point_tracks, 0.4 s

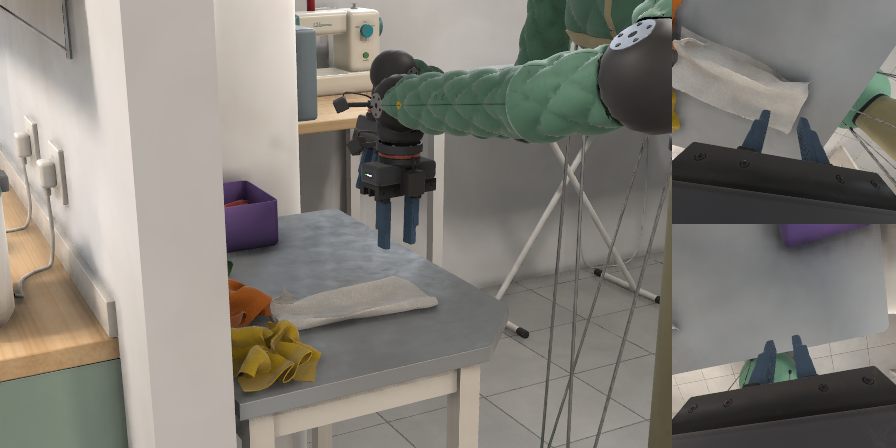R 56 -72 1781, -23 96 17, -43 -26 86, 24. L 94 22 1492, -1 96 28, 83 -15 54, 39. Base. Camera 560, -2 -96 -30
0: (381.4, 120.2, 1.761)
1: (371.1, 186.4, 1.763)
2: (360.2, 181.1, 1.800)
10: (398.1, 161.0, 1.458)
11: (410.8, 234.0, 1.508)
12: (380.6, 240.1, 1.476)
base: (0.000, 0.000, 0.000)

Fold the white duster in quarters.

0: (381.4, 120.2, 1.761)
1: (371.1, 186.4, 1.762)
2: (360.3, 181.1, 1.800)
10: (411.2, 186.8, 1.466)
11: (426.1, 258.5, 1.514)
12: (394.0, 264.7, 1.488)
